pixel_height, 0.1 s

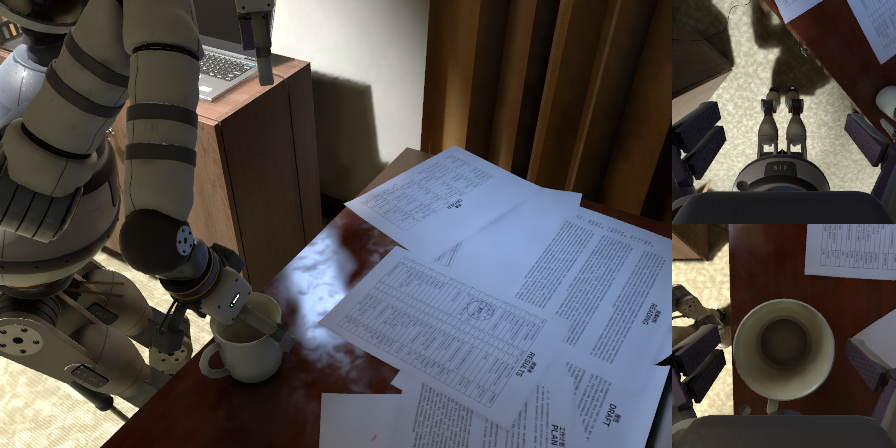R -139 590 529, 23 91 34, 83 0 -56, 120. L -128 386 856, 0 100 0, 20 0 -98, 120. Camera 668, -3 63 78, 100 4 0

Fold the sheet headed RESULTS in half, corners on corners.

R251302114499500501493 L261064283500500500500
